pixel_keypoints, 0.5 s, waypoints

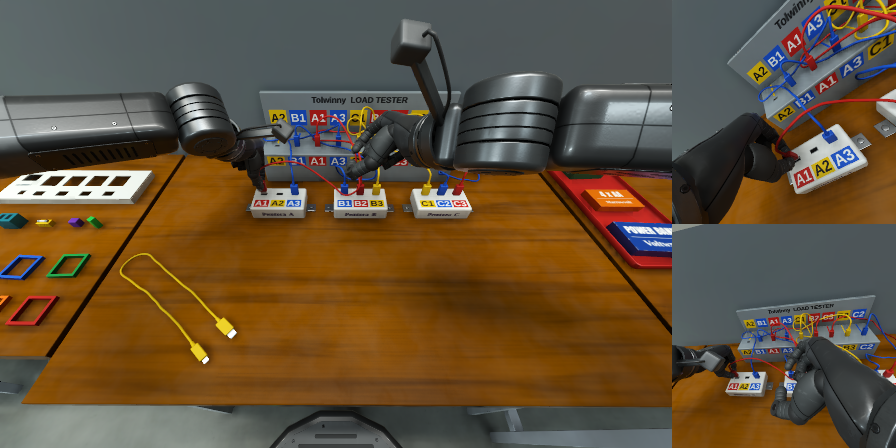R 22 -101 397, -69 33 65, 23 -74 63, 15, tips 17 26 107, 17 68 108, 7 44 74, -10 40 66, -21 39 60. L -167 -93 546, 0 64 77, 4 77 -64, 0, tips 16 -37 124, 16 -56 125, 7 -45 63, -10 -43 56, -22 -42 51. Base. Head 0 36. Camera 426, 0 -65 -76

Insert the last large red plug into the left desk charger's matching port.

R579335499510415495515394503t500500500i500500500m500500499r500500500l500500500 L410365509t501488496i502511496m500500500r500500500l501501500 B500500500 E499500
